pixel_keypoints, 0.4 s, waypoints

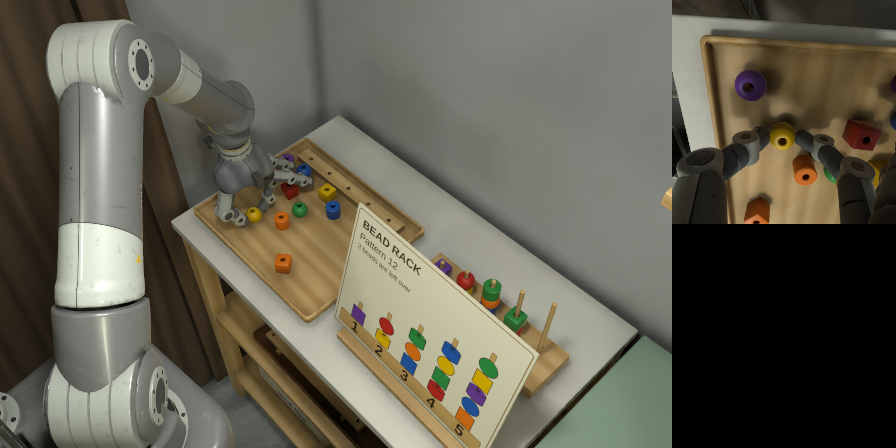R -167 -28 1443, 9 61 79, 75 -56 35, 27, tips 0 -28 176, 30 125 157, 0 22 178, -30 124 157. Base. Camera 1116, -5 -64 -77

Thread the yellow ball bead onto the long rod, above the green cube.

R406408487412474489423461485t500510497i500487511m500484495r500487510 B500500500
